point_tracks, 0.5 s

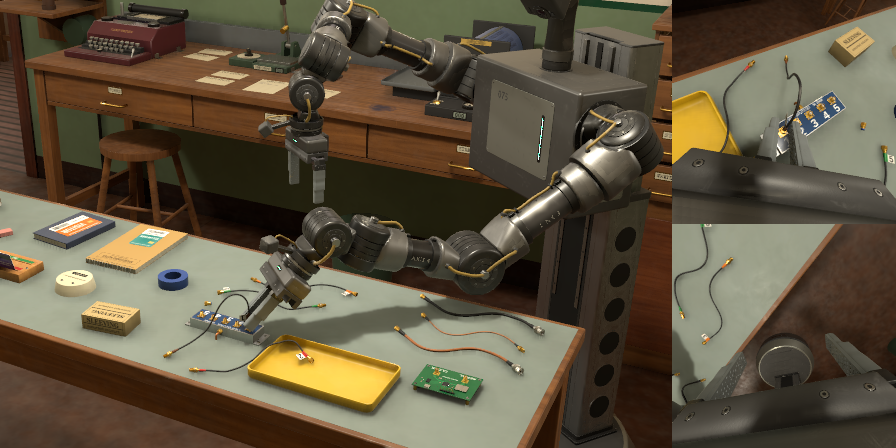R -63 -77 1923, -2 92 40, -45 -36 82, 110. L -153 170 1634, -66 75 8, -34 -39 85, 15. Camera 849, 2 -92 -40
0: (305.2, 131.6, 1.876)
1: (318.3, 197.0, 1.870)
2: (292.3, 176.4, 1.977)
10: (293.0, 268.4, 1.625)
11: (246.2, 313.9, 1.649)
12: (251.4, 323.4, 1.619)

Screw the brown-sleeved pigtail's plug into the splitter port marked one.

0: (305.2, 131.7, 1.876)
1: (318.3, 197.1, 1.870)
2: (292.3, 176.5, 1.977)
10: (272.0, 256.8, 1.668)
11: (243.6, 317.0, 1.640)
12: (253.3, 319.8, 1.632)
